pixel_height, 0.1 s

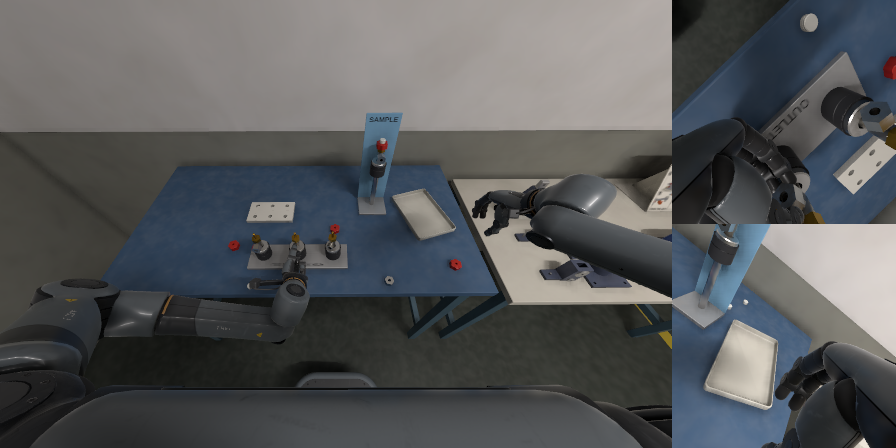R 400 474 376, -1 100 0, 0 0 100, 43, tips 16 17 123, 26 77 124, 6 76 124, -13 40 67. L -131 606 364, 1 0 100, 14 -99 0, 19, tips 16 -28 123, 25 -63 125, 6 -64 125, -14 -42 57. Base. Head 0 52. Camera 696, 0 79 62, 100 0 0

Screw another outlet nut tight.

R483222223500500500501t500499500i500500500r500500499 L293251090500499553485t500486496i499508498m500509497r500499500 B500500500
